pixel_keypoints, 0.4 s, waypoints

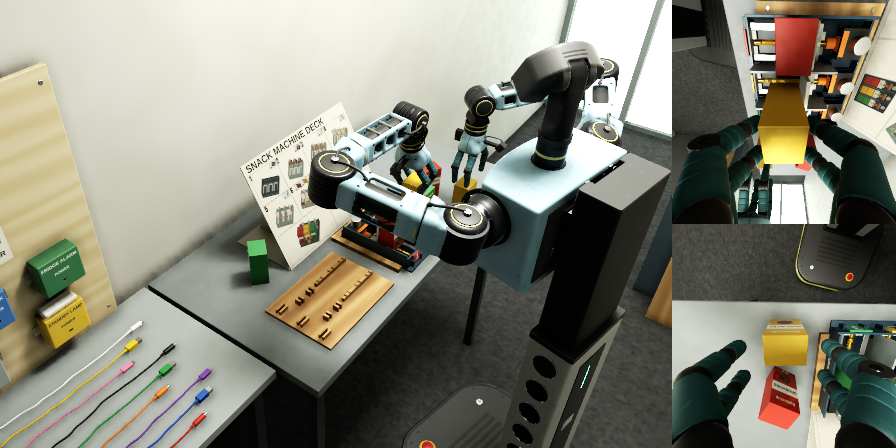R 370 -144 1798, -1 78 63, -57 51 -64, 76, tips 18 -46 131, 19 46 131, -19 46 131, -19 -46 131. L 203 -108 1652, 15 61 78, -81 -38 45, 39, tips 19 27 131, 19 -28 131, -19 -28 131, -19 28 131. Base. Camera 1948, 1 -78 -63

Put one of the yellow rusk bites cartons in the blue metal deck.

R636367500639409501622435498t500500500i500500500m500500500r500500500 L574393504569437502584446506t500492498i500514497m500513497r500487497 B500500500
